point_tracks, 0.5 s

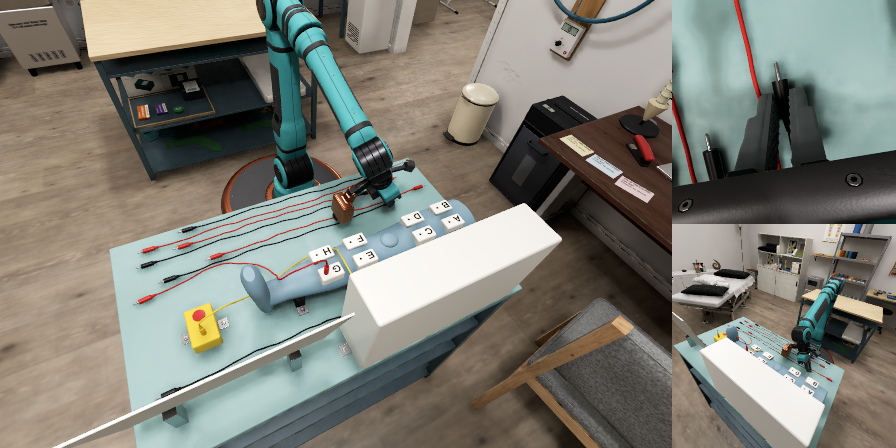R 160 -70 1062, 31 41 86, 46 73 -51, 10. Base. Camera 1651, 7 -61 -79
0: (380.0, 179.3, 0.959)
1: (385.2, 196.5, 1.070)
2: (390.6, 203.4, 1.054)
base: (0.000, 0.000, 0.000)

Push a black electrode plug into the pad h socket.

0: (379.2, 167.6, 0.909)
1: (381.2, 192.7, 1.014)
2: (385.3, 197.0, 1.004)
